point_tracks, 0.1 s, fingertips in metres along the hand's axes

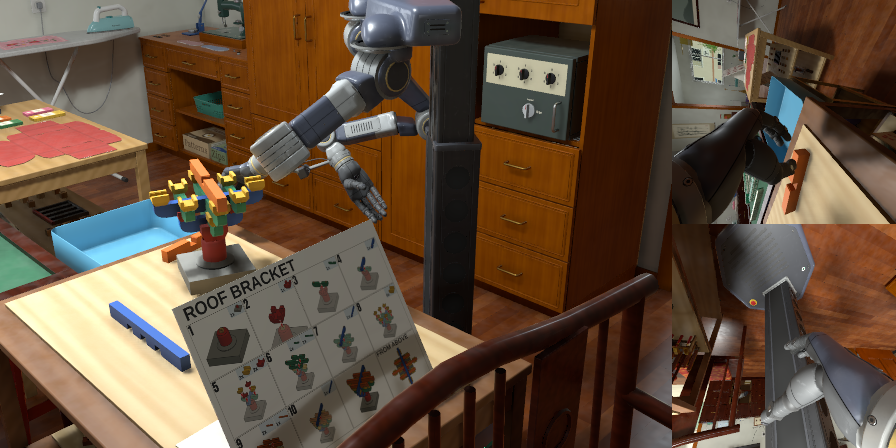R 90 -56 2065, 46 46 -76, 32 71 62, 96, tips 15 -12 123, 21 106 124, 4 106 125, -13 107 122, -28 104 102. L -265 -38 1921, -48 87 8, 48 33 -81, 28, tips 14 -25 124, 24 -69 125, 6 -69 125, -10 -40 66, -21 -39 60. Base. Camera 1606, -3 -92 -40
0: (347.3, 183.5, 2.156)
1: (362.0, 186.2, 2.029)
2: (374.6, 217.6, 2.101)
3 thumb: (0.015, -0.012, 0.123)
4 index: (0.021, 0.106, 0.124)
5 middle: (0.004, 0.106, 0.125)
6 ring: (-0.013, 0.107, 0.122)
7 little: (-0.028, 0.104, 0.102)
10: (251.7, 165.8, 1.911)
11: (232.8, 211.1, 1.901)
12: (225.7, 204.9, 1.940)
13 thumb: (0.014, -0.025, 0.124)
14 index: (0.024, -0.069, 0.125)
15 middle: (0.006, -0.069, 0.125)
16 ring: (-0.010, -0.040, 0.066)
17 little: (-0.021, -0.039, 0.060)
base: (0.000, 0.000, 0.000)

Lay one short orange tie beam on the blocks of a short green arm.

0: (347.4, 183.5, 2.155)
1: (362.1, 186.2, 2.028)
2: (374.7, 217.6, 2.101)
10: (251.7, 165.8, 1.911)
11: (232.9, 211.1, 1.901)
12: (225.7, 204.9, 1.940)
13 thumb: (0.015, -0.026, 0.124)
base: (0.001, -0.002, 0.004)
